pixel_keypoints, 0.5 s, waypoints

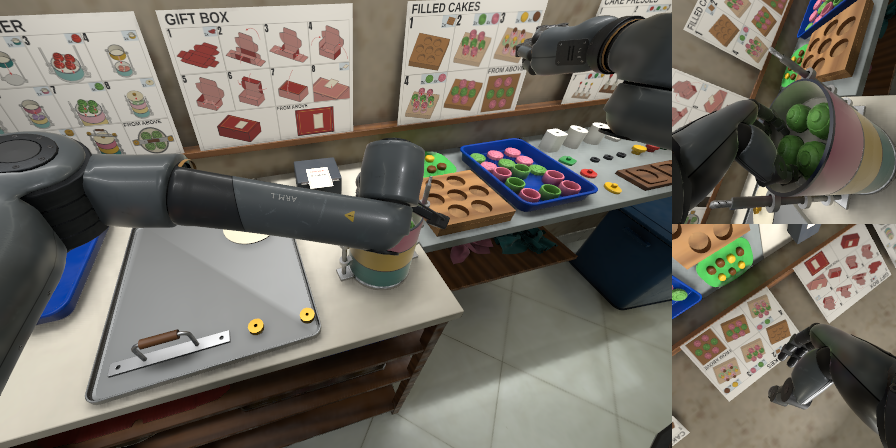R 391 -317 506, 46 -65 60, -83 -8 55, 42, tips 17 18 124, 26 76 125, 6 76 125, -13 40 67. L 62 -19 563, -28 57 77, -31 71 -63, 31, tips 16 -13 124, 26 -77 125, 6 -44 68, -13 -41 61. Base. Head -7 43. Camera 512, 0 -73 -69

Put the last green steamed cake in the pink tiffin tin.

R717253531707328616683302582t500500500i501500500m500500500r500500500 L556420500527500497533470504t500500500i500500500m500500500r500500500 B500500500
